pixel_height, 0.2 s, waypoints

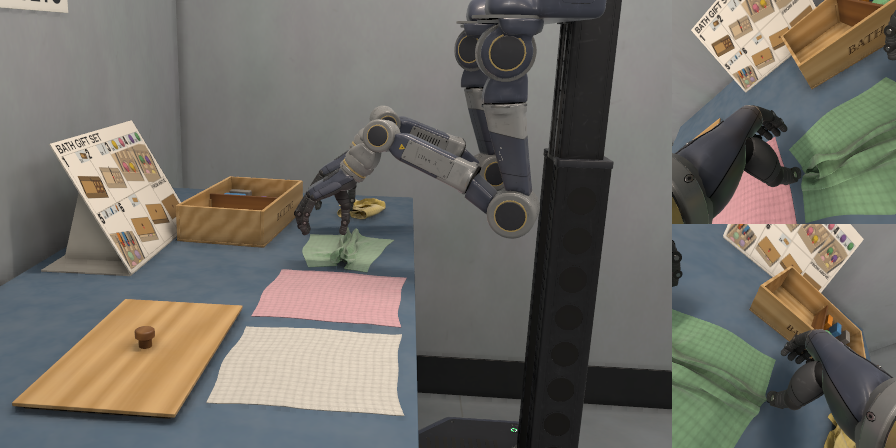R 2 393 1671, -2 100 -5, -100 -2 9, 62, tips 15 8 125, 21 85 125, 4 85 125, -12 86 122, -28 88 109. L -16 393 1454, -1 100 5, 100 1 -10, 62, tips 15 -8 125, 21 -85 125, 4 -85 126, -12 -86 122, -28 -87 109. Base. Camera 475, 0 26 97, 100 -2 0

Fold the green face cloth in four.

R333204082500501499499t500500500i500500501m500500500r500500500l500500500 L324227082501501500501t500501500i500500500m500500500r500500500l500501500 B500500500
